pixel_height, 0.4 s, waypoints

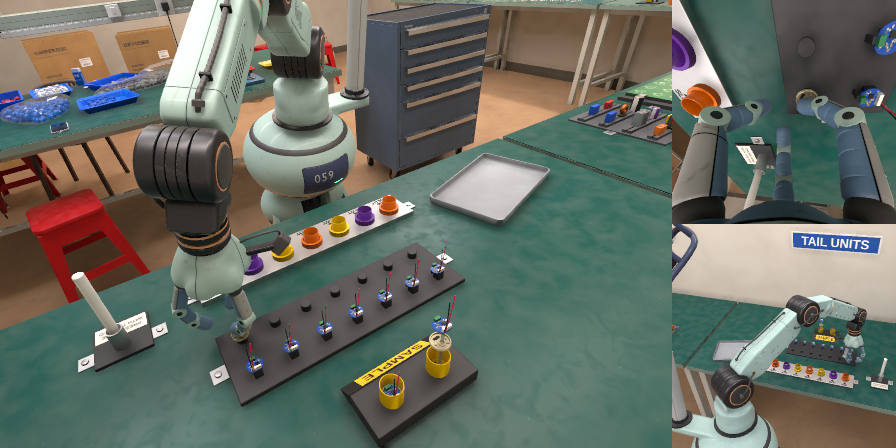R -196 396 359, -14 99 9, -14 8 -99, 34, tips 0 -25 146, 21 13 147, -22 12 147. Base. Camera 439, -5 57 82, 100 9 0

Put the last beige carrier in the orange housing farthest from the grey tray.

R225312055496500494501t500500500i500500499m500500500 B500500500
